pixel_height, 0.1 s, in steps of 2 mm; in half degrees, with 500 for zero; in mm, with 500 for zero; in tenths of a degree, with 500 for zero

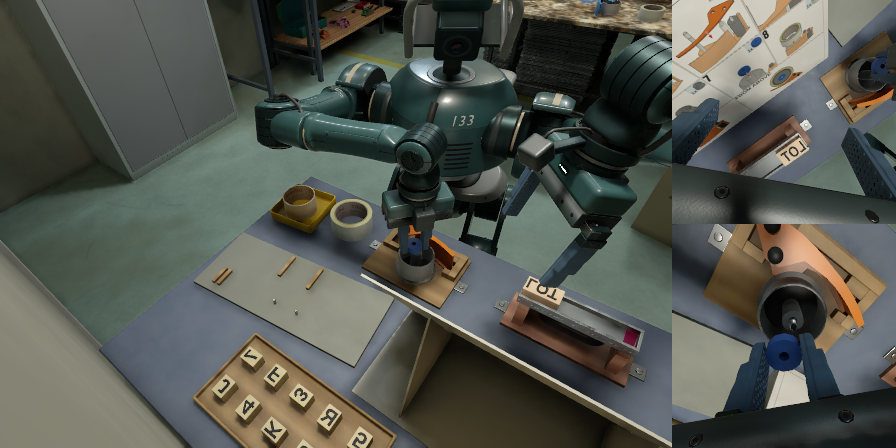R 102 559 506, 1 100 0, 99 -1 16, 28. L 216 385 346, -27 96 -1, -6 0 100, 110. Base. Camera 1513, -5 70 71, 100 7 0

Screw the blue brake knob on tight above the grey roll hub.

R416239476500500500491 L531239564 B500500500
